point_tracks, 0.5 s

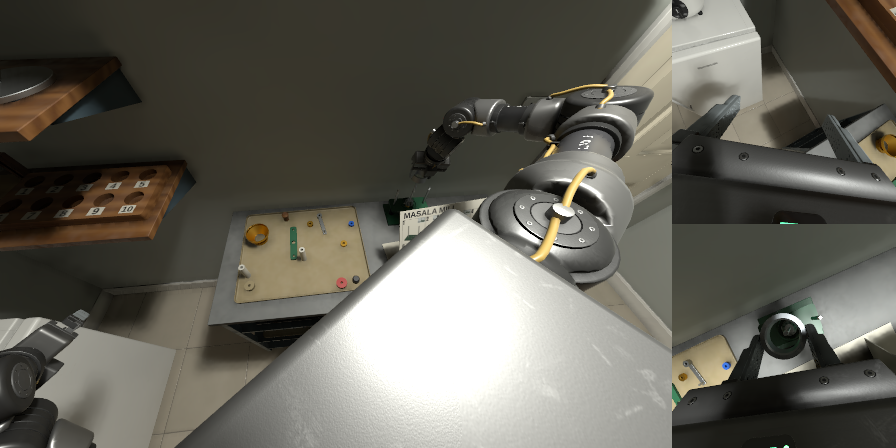R 315 -184 836, 3 25 97, 100 7 -5, 55. L -546 225 422, -61 10 79, 54 -68 50, 110. Base. Head -41 54. Camera 811, 0 -59 -81
0: (432.1, 156.6, 0.719)
1: (409.3, 173.1, 0.838)
2: (429.8, 174.4, 0.834)
10: (11.2, 368.9, 0.327)
11: (82.8, 312.4, 0.454)
12: (0.5, 378.2, 0.389)
base: (0.000, 0.000, 0.000)
head: (-0.708, 0.939)

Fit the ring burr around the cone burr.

0: (428.8, 163.3, 0.741)
1: (408.7, 178.7, 0.859)
2: (425.8, 179.7, 0.856)
10: (11.0, 369.1, 0.327)
11: (82.7, 312.5, 0.454)
12: (0.3, 378.3, 0.389)
